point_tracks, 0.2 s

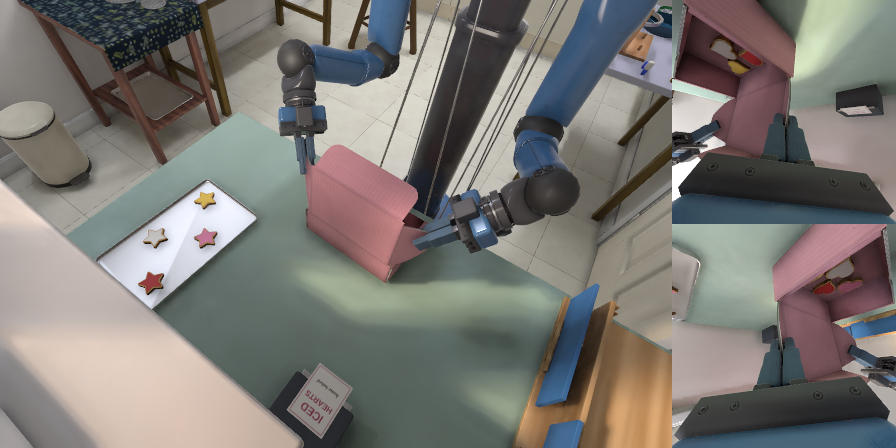R -60 -118 745, 10 99 6, 97 -11 20, 7. L 158 29 658, -82 36 43, 4 80 -60, 7. Base. Camera 722, 5 -56 -83
0: (300.0, 109.2, 0.738)
1: (300.0, 167.5, 0.743)
2: (312.5, 166.5, 0.748)
10: (485.1, 214.5, 0.606)
11: (421.2, 244.8, 0.650)
12: (418.6, 232.9, 0.666)
base: (0.000, 0.000, 0.000)

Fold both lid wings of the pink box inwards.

0: (311.7, 110.2, 0.745)
1: (304.2, 167.2, 0.747)
2: (316.8, 167.7, 0.750)
10: (479.9, 204.8, 0.624)
11: (421.1, 241.3, 0.657)
12: (416.3, 229.9, 0.673)
